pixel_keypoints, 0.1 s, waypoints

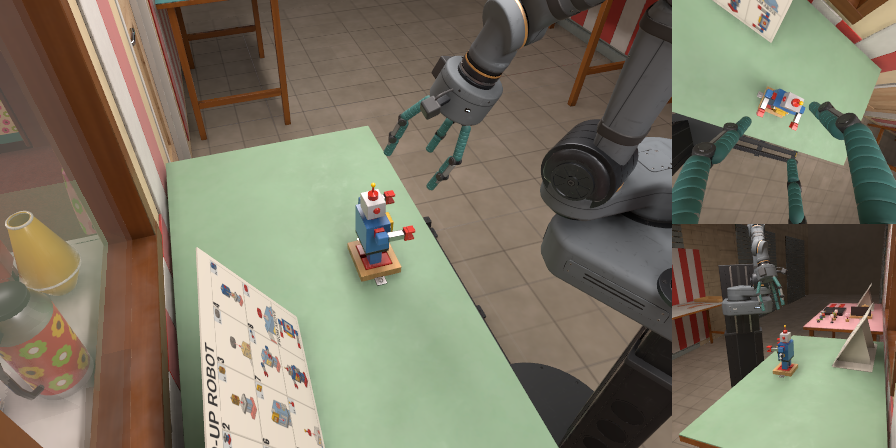R 151 -117 921, -34 57 75, -94 -29 -20, 100. Base. Camera 881, -3 -71 -71

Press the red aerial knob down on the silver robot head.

done
